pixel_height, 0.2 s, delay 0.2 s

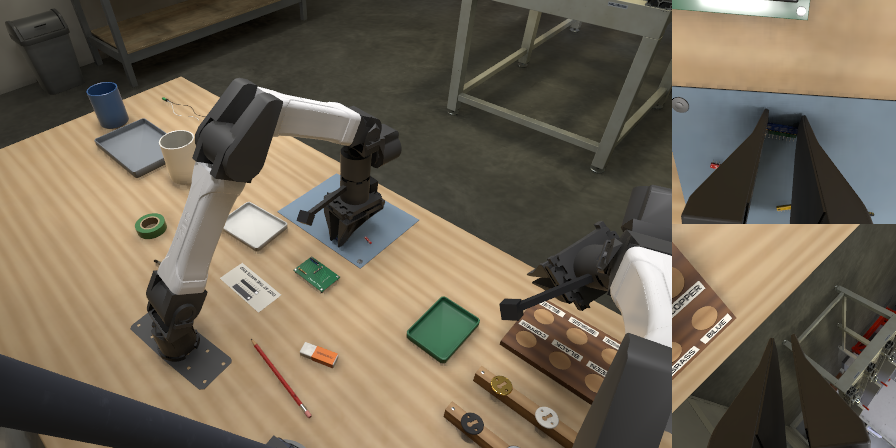R 280 552 465, -4 69 72, -50 -64 59, 12. L -22 686 692, -4 100 -3, -62 0 78, 23. Camera 700, -2 68 73, 100 3 0

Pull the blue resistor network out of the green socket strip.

R512261149504491505500 L335233029499501501496
